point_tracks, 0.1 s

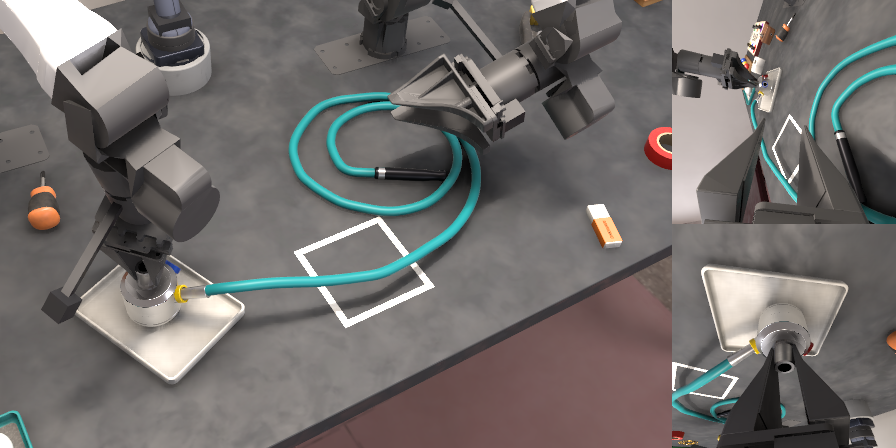R -198 52 897, 3 44 90, -95 -26 15, 19. L 75 -142 1014, -86 50 -3, 15 30 94, 40. Camera 800, 6 -64 -77
0: (115.6, 223.1, 0.789)
1: (162.5, 278.1, 0.894)
2: (127.7, 268.2, 0.900)
10: (486.2, 52.3, 1.017)
11: (400.7, 113.6, 1.042)
12: (396.9, 91.4, 0.985)

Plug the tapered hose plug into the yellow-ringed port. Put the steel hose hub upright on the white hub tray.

0: (115.0, 224.9, 0.791)
1: (157.5, 278.2, 0.897)
2: (131.7, 270.7, 0.901)
10: (486.1, 52.2, 1.017)
11: (400.6, 113.4, 1.042)
12: (396.8, 91.3, 0.985)
